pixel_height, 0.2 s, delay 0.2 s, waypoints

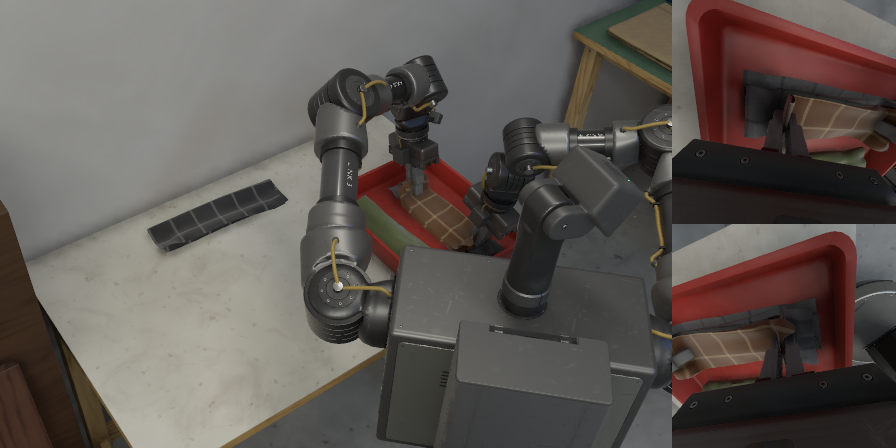R 328 1174 1199, -12 98 17, 58 21 -78, 6. L 212 1175 1350, 13 97 -18, 58 -23 -78, 6. Base. Camera 1212, 2 69 72, 100 -3 0

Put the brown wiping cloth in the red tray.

R480240038495500496524 L412184037505500504522 B500500500
